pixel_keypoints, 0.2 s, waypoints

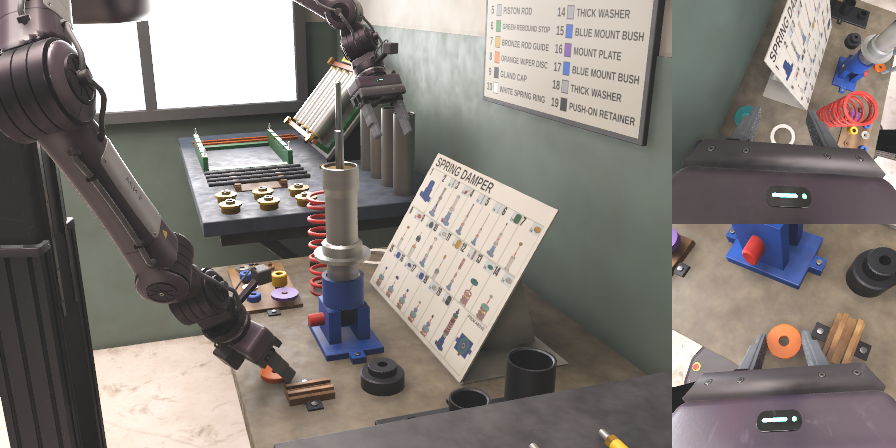R -97 226 1104, 45 60 66, 71 20 -67, 50. L 117 -197 1465, 32 92 -23, -86 18 -48, 66. Base. Camera 575, -3 -95 -31

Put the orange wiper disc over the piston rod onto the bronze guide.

R396632493426683490450700496 L536285500 B500500500
